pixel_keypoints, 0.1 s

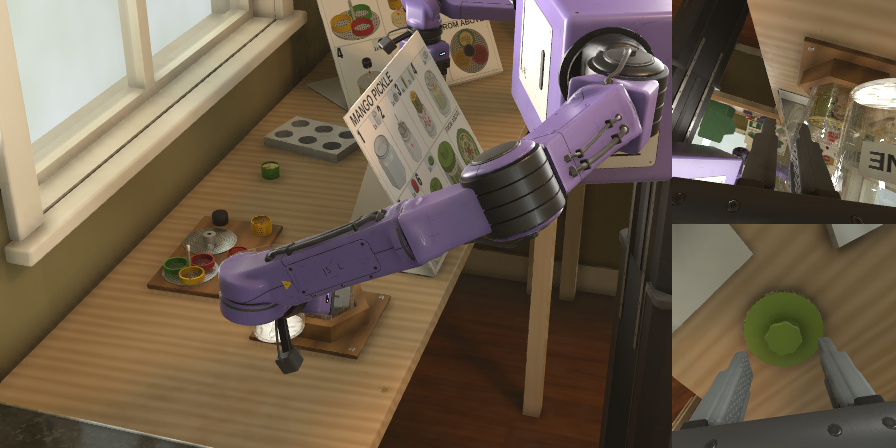R 175 -250 2217, 2 88 48, -67 -35 66, 64. L -4 97 1497, 46 10 88, -88 -6 46, 17. Base. Camera 944, -3 -88 -48

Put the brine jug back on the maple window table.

R587227500601321500571304500 L418592510430591513445590523 B500500500
